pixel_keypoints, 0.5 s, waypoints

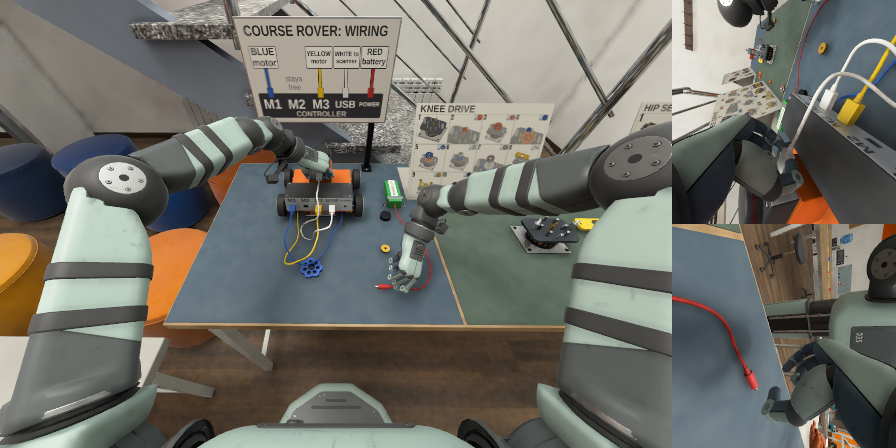R 132 127 542, -49 56 67, -2 76 -65, 14, tips 14 20 91, 14 58 91, 6 36 62, -8 34 55. L -47 -131 656, 4 30 95, -100 -1 4, 6, tips 14 -26 91, 15 -51 92, 5 -38 52, -9 -36 47. Base. Head 0 49. Camera 545, 0 -66 -75

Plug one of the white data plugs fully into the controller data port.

R592542500553566504555590495t500500500i500500500m500500500r500500499 L477393506480430505485430505t501491496i502509495m500500500r500500500
